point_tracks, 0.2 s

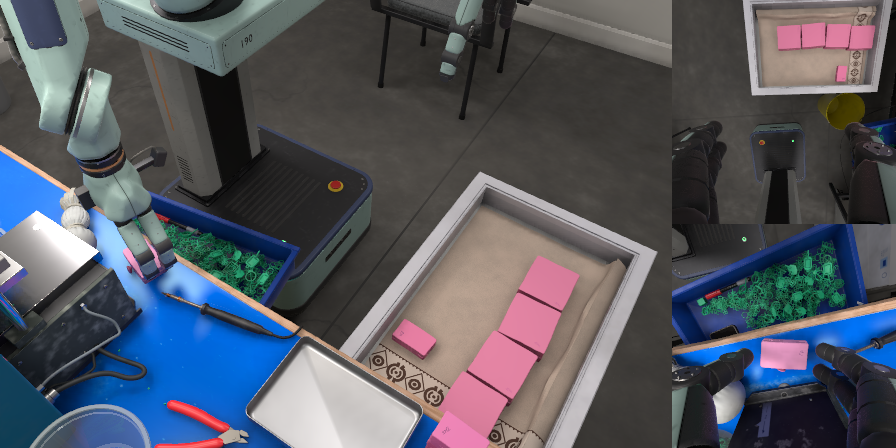R -309 32 870, 1 64 77, 65 58 -49, 80, tips 0 -52 177, 15 51 178, -15 51 178. L 218 -289 860, 0 64 77, -56 64 -53, 152, tips 0 92 177, 15 -91 178, -15 -91 178. Camera 1495, 0 -64 -77
0: (116.3, 191.2, 0.778)
1: (125.5, 224.8, 0.895)
2: (155.1, 262.6, 0.846)
3: (0.000, -0.052, 0.177)
4: (0.015, 0.051, 0.178)
5: (-0.015, 0.051, 0.178)
10: (490.4, -38.7, 0.768)
11: (449.5, 65.1, 0.815)
12: (496.3, 14.5, 0.906)
13: (0.000, 0.092, 0.177)
14: (0.015, -0.091, 0.178)
15: (-0.015, -0.091, 0.178)

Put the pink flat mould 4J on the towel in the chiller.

0: (117.5, 194.7, 0.783)
1: (126.3, 227.8, 0.899)
2: (156.4, 265.4, 0.850)
10: (490.4, -38.8, 0.768)
11: (449.6, 65.0, 0.815)
12: (496.3, 14.4, 0.906)
